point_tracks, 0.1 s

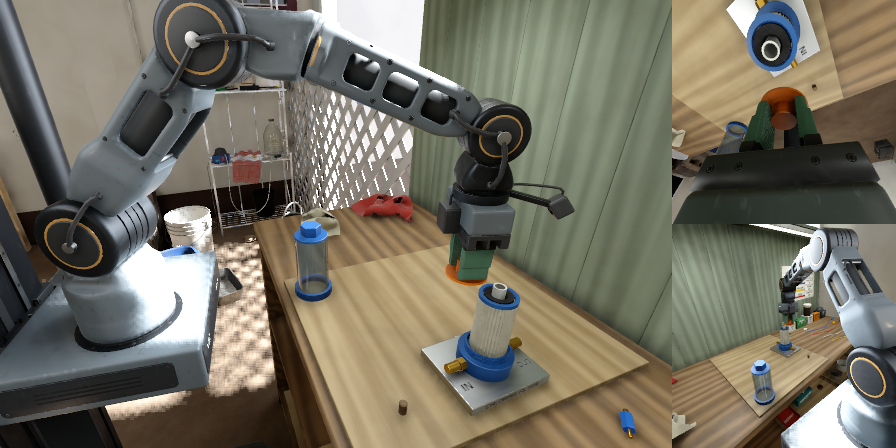R 190 57 501, 2 90 43, 3 43 -90, 28. Base. Camera 497, -1 -90 -43
0: (480.2, 183.3, 0.449)
1: (461.0, 254.1, 0.523)
2: (473.4, 272.1, 0.480)
base: (0.000, 0.000, 0.000)

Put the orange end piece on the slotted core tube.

0: (512.2, 176.5, 0.448)
1: (490.0, 250.1, 0.517)
2: (501.9, 264.0, 0.483)
